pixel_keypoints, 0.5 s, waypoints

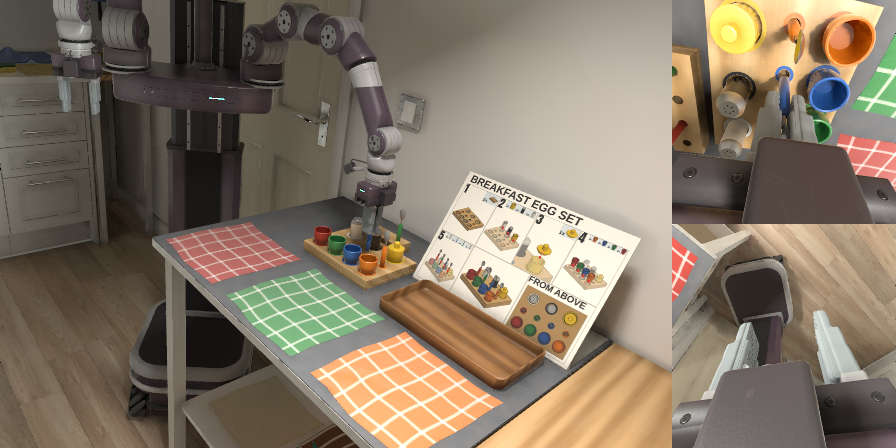R -607 -278 1300, -11 90 42, -99 -7 -10, 55. L 86 9 1361, -12 90 42, -75 19 -63, 11. Base. Camera 1474, 11 -90 -42

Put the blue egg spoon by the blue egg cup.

R242247500263327500230322500 L540440503530508505536506500 B500500500
